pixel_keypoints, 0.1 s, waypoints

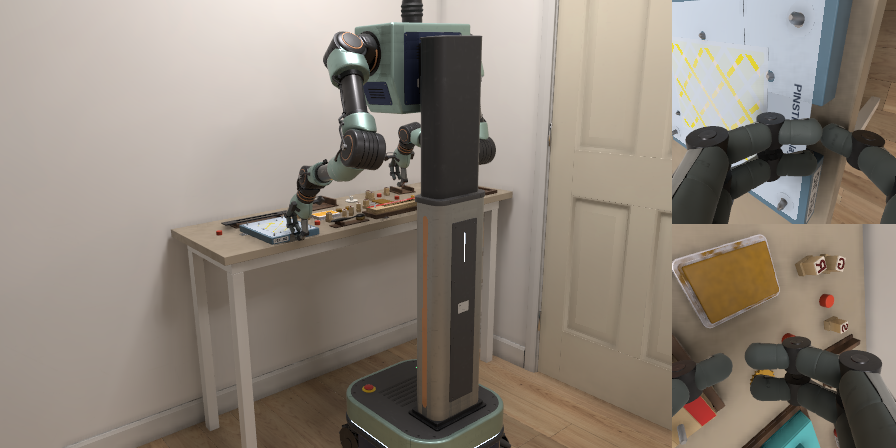R 233 -183 2352, -18 65 74, -30 -75 59, 12, tips 0 -43 132, 12 -14 124, -12 -14 124. L -143 19 1947, -31 69 66, 51 71 -50, 3, tips 0 34 139, 12 14 125, -12 14 125. Base. Camera 539, -3 -97 -26

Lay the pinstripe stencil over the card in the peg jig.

R565397500558432501556428498t500500500i500500500m500499500 L467464492460507492454496494t500501500i500500500m500500500 B500500500
